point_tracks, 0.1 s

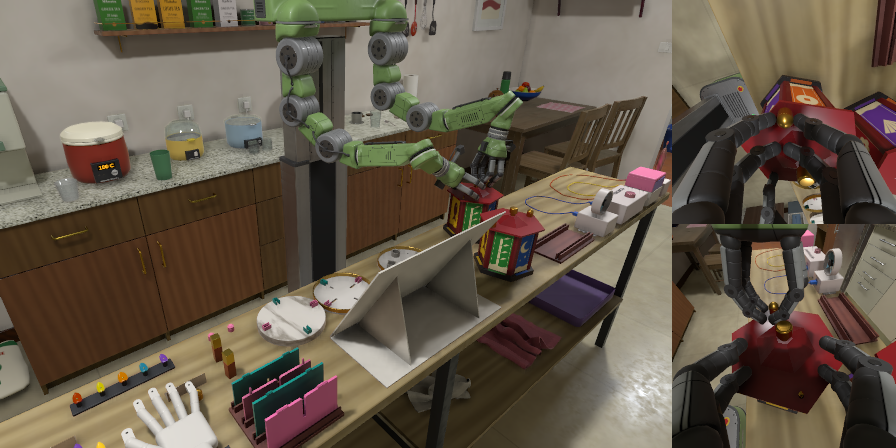R 427 -121 1384, 72 32 62, 49 40 -77, 80, tips 18 -48 147, 18 48 147, -18 49 147, -18 -48 146. L 496 -144 1443, -17 91 39, 37 42 -83, 18, tips 18 17 147, 18 -17 147, -18 -10 144, -18 7 144. Base. Camera 709, 0 -89 -46
0: (446.0, 171.3, 1.310)
1: (455.6, 180.8, 1.423)
2: (478.2, 191.0, 1.346)
3: (0.018, -0.048, 0.147)
4: (0.018, 0.048, 0.147)
5: (-0.018, 0.049, 0.147)
6: (-0.018, -0.048, 0.146)
10: (492.7, 145.8, 1.396)
11: (485.4, 182.4, 1.427)
12: (478.0, 178.5, 1.459)
13: (0.018, 0.017, 0.147)
14: (0.018, -0.017, 0.147)
15: (-0.018, -0.010, 0.144)
16: (-0.018, 0.007, 0.144)
base: (0.000, 0.000, 0.000)

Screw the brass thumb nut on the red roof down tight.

0: (445.6, 172.8, 1.312)
1: (455.0, 182.4, 1.425)
2: (477.6, 192.8, 1.348)
4: (0.018, 0.047, 0.147)
10: (492.6, 145.6, 1.397)
11: (490.3, 182.9, 1.423)
12: (477.1, 179.2, 1.453)
13: (0.018, 0.022, 0.146)
14: (0.018, -0.021, 0.146)
15: (-0.018, -0.018, 0.146)
16: (-0.018, 0.018, 0.146)
